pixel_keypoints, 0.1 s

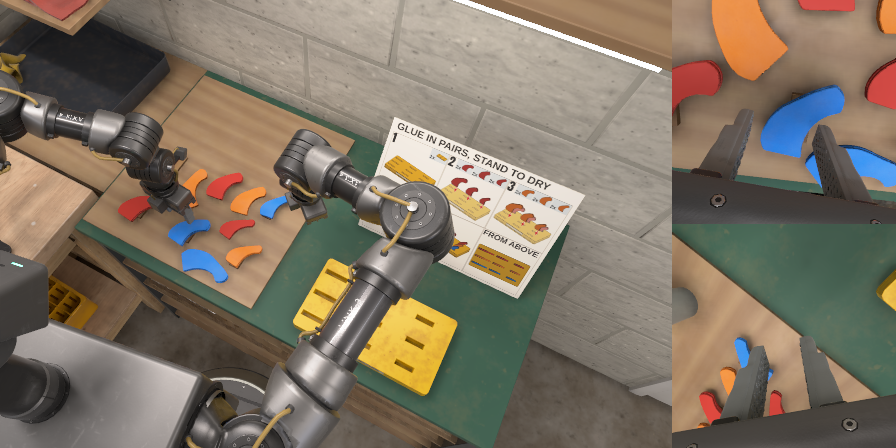R -59 -39 1106, -1 23 97, 36 91 -21, 28. L -373 -28 1170, 0 45 90, 85 48 -23, 51. Base. Camera 1116, 1 -44 -90

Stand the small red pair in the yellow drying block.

R473451499471460499478488499 L331443499357492499334471499 B500500453
